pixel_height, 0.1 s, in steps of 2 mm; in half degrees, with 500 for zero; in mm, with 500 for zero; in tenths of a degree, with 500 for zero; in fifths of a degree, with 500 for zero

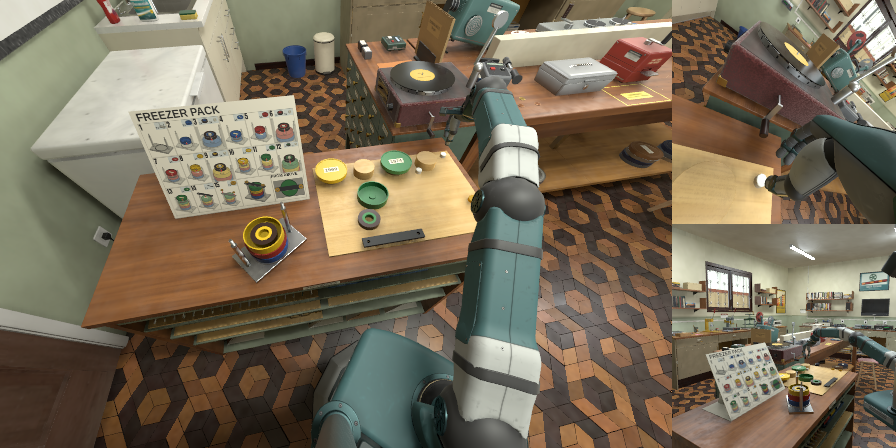R 388 510 706, 0 100 0, 25 0 97, 28, tips 15 25 125, 21 68 125, 4 68 125. Base. Head 30 56. Camera 1421, 0 83 56, 100 0 0

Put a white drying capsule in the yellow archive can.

R448139450500501499500t500500500i500500501m500500501 B500500500
